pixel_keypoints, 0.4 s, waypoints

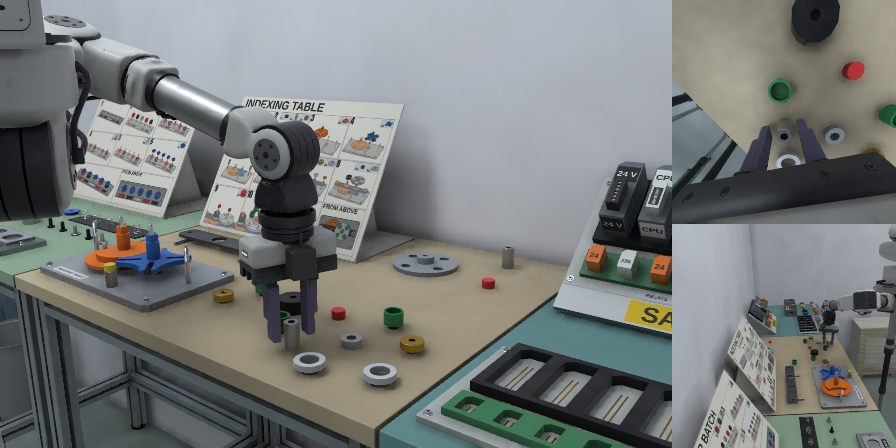R -56 130 830, 2 96 26, 87 -14 47, 36. Base. Camera 368, -2 -97 -26

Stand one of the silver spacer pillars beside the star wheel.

R451516500445657507465648493 B500500500
